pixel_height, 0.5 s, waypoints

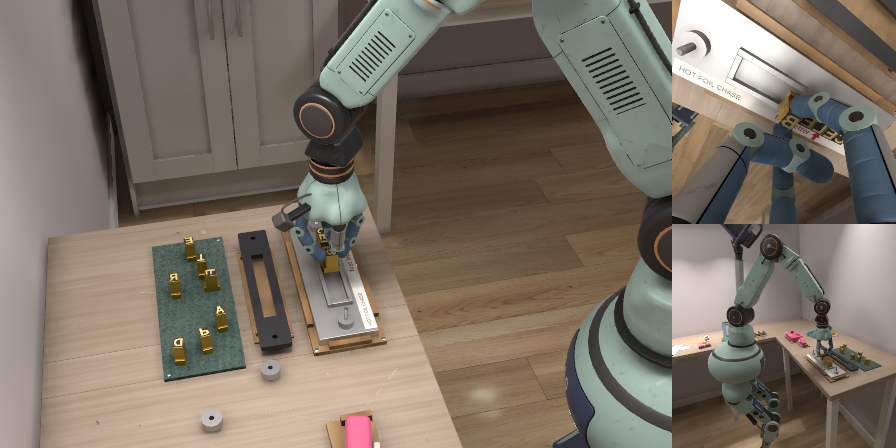R -8 852 923, 0 100 0, -25 0 97, 25, tips 0 29 102, 14 7 146, -15 7 146. Base. Camera 922, 0 65 76, 100 0 0

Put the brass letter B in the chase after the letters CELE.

R329252067497496500485t500500500i494499498m505499498 B500500500
